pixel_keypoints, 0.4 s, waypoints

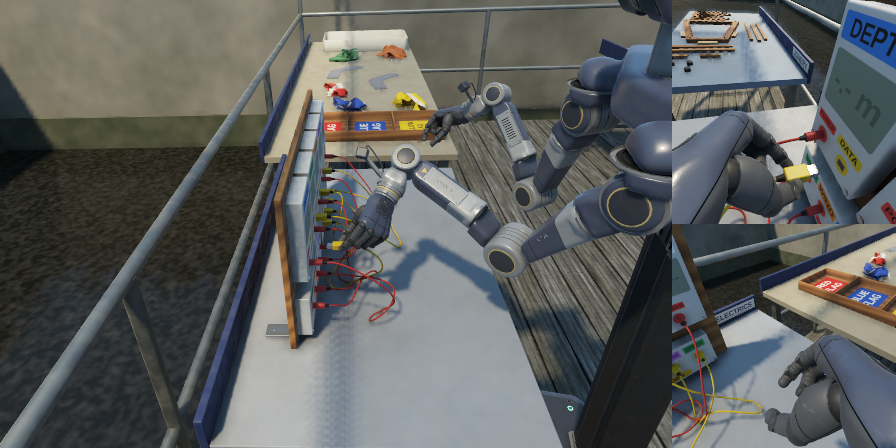R 293 -264 1485, -54 81 21, -43 -49 76, 15, tips 15 26 124, 15 68 125, 6 43 74, -10 41 66, -21 39 60. L 17 46 1062, -63 67 38, 0 -49 87, 6, tips 18 -31 124, 16 -57 126, 6 -45 62, -10 -43 56, -22 -42 51. Base. Camera 809, -3 -85 -53

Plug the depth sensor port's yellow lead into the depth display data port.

R614324500t500500500i500500500m500500500r500500499l500500500 L538476502503527499503533505t501488497i502513496m500500500r500501500l500500500
